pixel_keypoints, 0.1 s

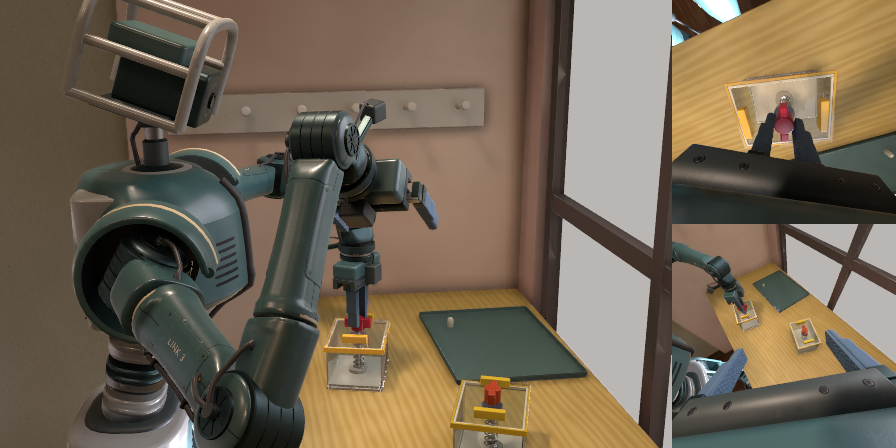R 64 -5 1024, 37 40 84, 92 -3 -39, 110. L 42 181 1538, 2 97 25, 47 -23 85, 25. Base. Camera 684, -2 -97 -25

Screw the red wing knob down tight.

R516430500 L520549500528634496513643504 B500500500
